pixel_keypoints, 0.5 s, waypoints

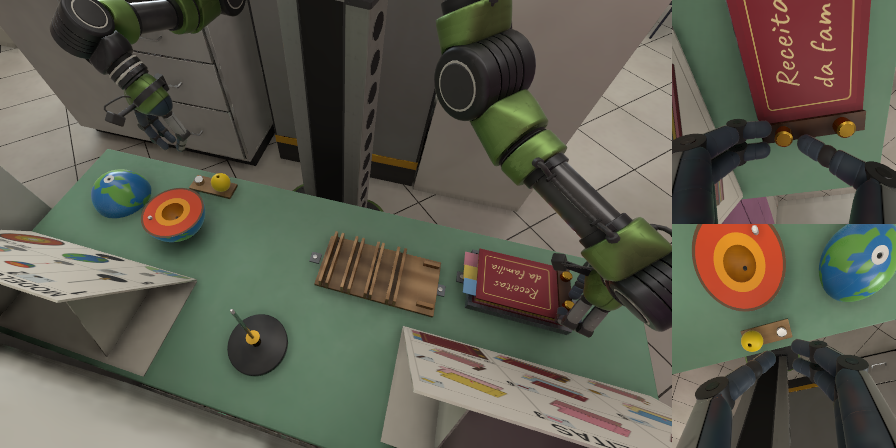R -346 -173 728, 2 55 84, -89 -37 26, 17, tips 0 -18 145, 12 16 146, -12 16 146. L 419 149 617, 1 55 83, 52 -72 47, 25, tips 0 22 130, 12 -20 131, -12 -20 130. Base. Camera 653, -1 -55 -83

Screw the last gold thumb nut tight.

R310304500345382499329372501t500500500i500500500m500500500 L774579499720607497740632503t500500500i500499500m500500500 B500500500
